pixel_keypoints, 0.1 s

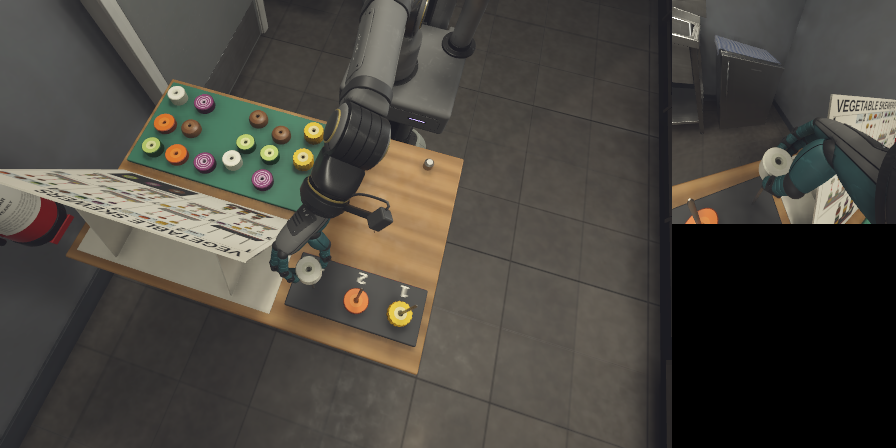R -43 68 517, 14 65 74, -92 35 -14, 33, tips 12 15 104, 18 60 105, 3 61 105. Base. Camera 690, 1 -34 -94

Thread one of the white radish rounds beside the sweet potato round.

R454496548483564538460578543t501514497i500491498m500495499 B500500500
